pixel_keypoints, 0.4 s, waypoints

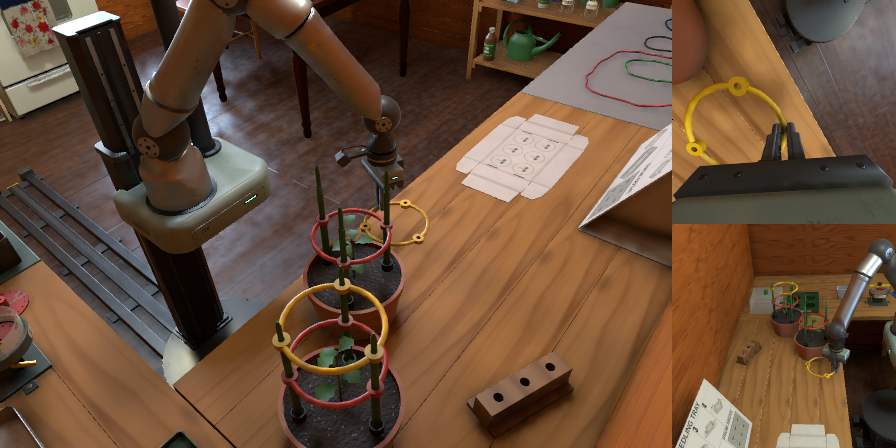R 105 -48 1162, 7 75 66, -38 -59 71, 8. Base. Camera 815, -7 -75 -66

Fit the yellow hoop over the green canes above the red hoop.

R540289408543372416541364413 B500500500
